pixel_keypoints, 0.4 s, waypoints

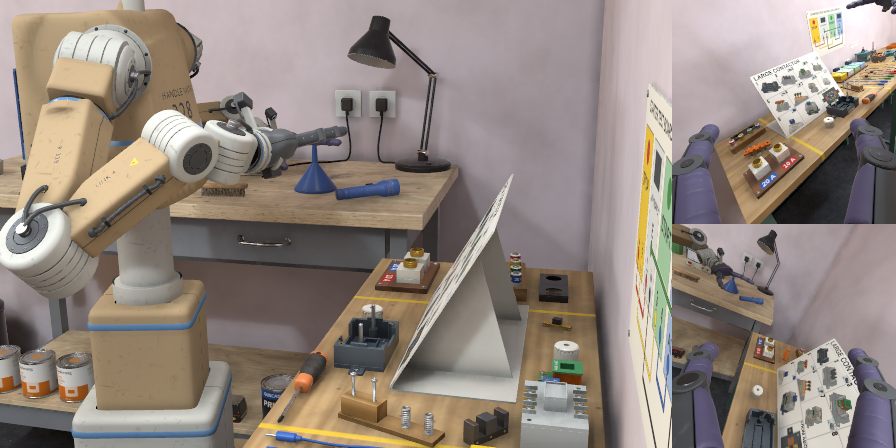R -58 -117 1280, 38 -10 92, 86 -32 -39, 126, tips 0 -74 146, 0 74 147. L -58 -155 1825, 62 26 -74, -77 40 -50, 126, tips 0 75 146, 0 -74 147. Base. Camera 578, -2 -97 -26

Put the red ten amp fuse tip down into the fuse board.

R426389500 L442379500 B502501490
